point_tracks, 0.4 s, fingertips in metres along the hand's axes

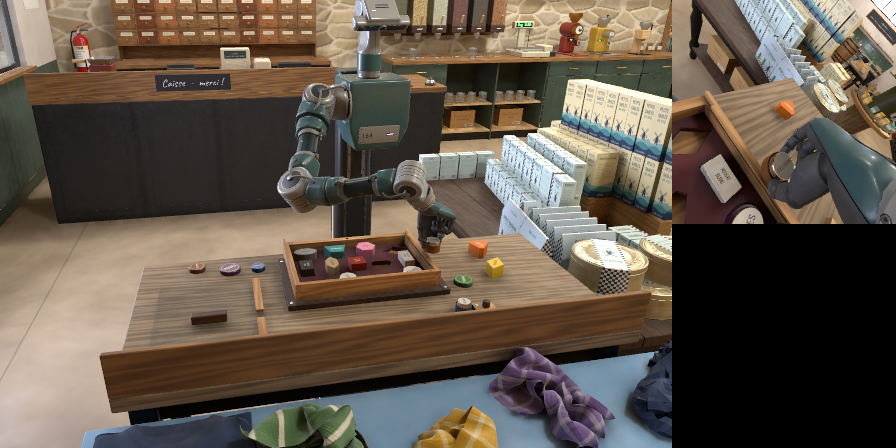R 253 44 1398, 1 92 40, 82 -24 52, 23, tips 15 20 124, 16 72 125, 6 44 64, -10 42 57, -22 41 51. Base. Camera 699, 1 -92 -40
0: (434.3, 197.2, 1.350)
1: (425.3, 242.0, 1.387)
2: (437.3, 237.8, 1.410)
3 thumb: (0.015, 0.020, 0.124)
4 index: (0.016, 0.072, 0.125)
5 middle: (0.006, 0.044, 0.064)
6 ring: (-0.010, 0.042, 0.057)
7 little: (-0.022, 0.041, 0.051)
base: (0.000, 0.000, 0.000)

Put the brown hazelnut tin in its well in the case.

0: (400.5, 204.3, 1.309)
1: (394.2, 249.4, 1.351)
2: (403.0, 246.6, 1.365)
3 thumb: (0.017, 0.039, 0.120)
4 index: (0.017, 0.052, 0.120)
5 middle: (0.007, 0.044, 0.063)
6 ring: (-0.010, 0.042, 0.056)
7 little: (-0.021, 0.041, 0.051)
